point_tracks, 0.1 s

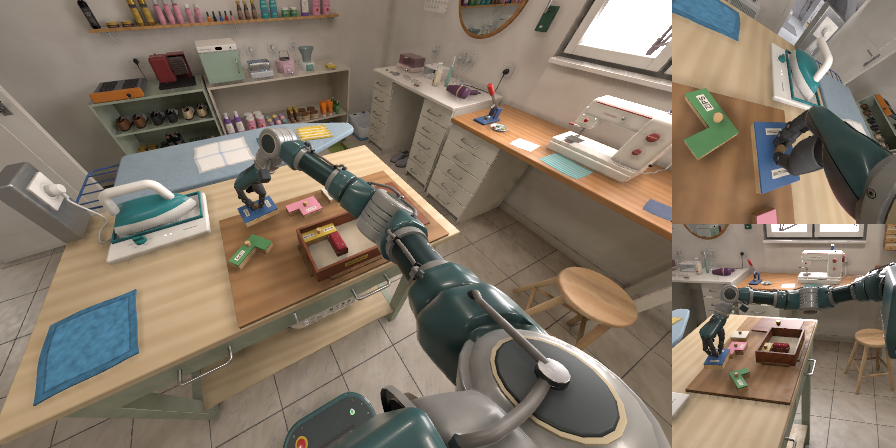R -246 -60 688, 0 67 75, -100 -1 1, 7, tips 14 34 125, 25 55 126, 7 56 125, -10 40 59, -21 40 54. Base. Head -26 48. Camera 570, 0 -66 -75
0: (242.9, 170.6, 0.598)
1: (259.3, 203.5, 0.688)
2: (250.6, 203.5, 0.688)
3: (0.014, 0.034, 0.125)
4: (0.025, 0.055, 0.126)
5: (0.007, 0.056, 0.125)
6: (-0.010, 0.040, 0.059)
7: (-0.021, 0.040, 0.054)
base: (0.000, 0.000, 0.000)
head: (-0.449, 0.842)

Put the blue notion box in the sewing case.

0: (247.6, 164.9, 0.564)
1: (263.2, 199.8, 0.655)
2: (256.2, 200.8, 0.652)
3: (0.016, 0.045, 0.121)
4: (0.023, 0.047, 0.124)
5: (0.006, 0.053, 0.124)
6: (-0.010, 0.041, 0.057)
7: (-0.021, 0.041, 0.052)
